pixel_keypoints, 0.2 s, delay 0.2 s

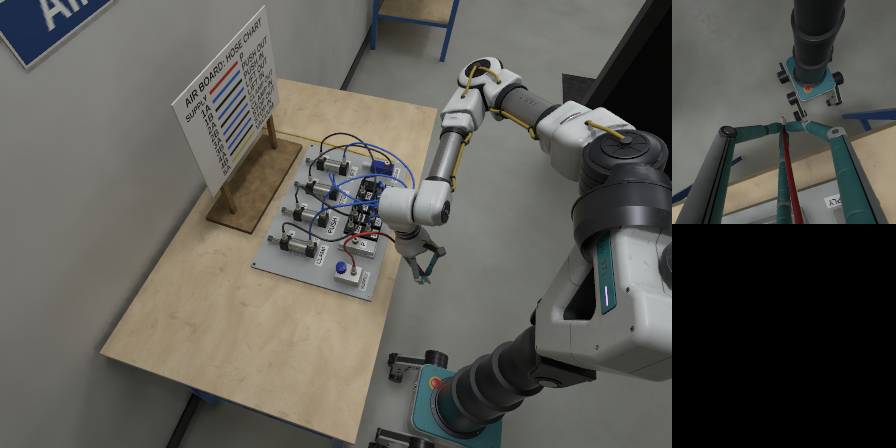R 236 135 1025, 35 59 73, -89 44 7, 4, tips 0 -8 199, 8 4 200, -7 4 200. Base. Camera 1841, -1 -56 -83

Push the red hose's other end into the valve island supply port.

R565475408576518418571524414t500507497i490495496m511494496 B500500500
